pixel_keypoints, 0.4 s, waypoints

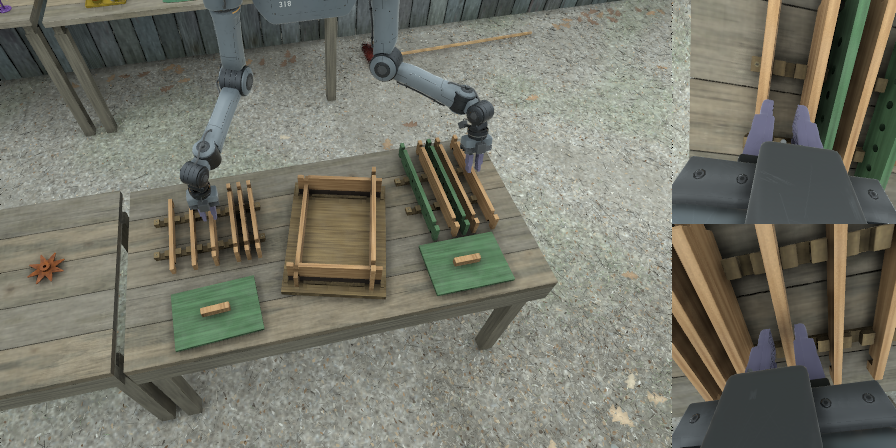R -429 -29 1594, 0 58 82, -98 18 -13, 24. L 489 -201 1676, 6 80 59, -98 16 -12, 24. Base. Camera 1390, 0 -57 -82

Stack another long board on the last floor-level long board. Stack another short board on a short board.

R365452500 L642369524632416522644413522 B500500500
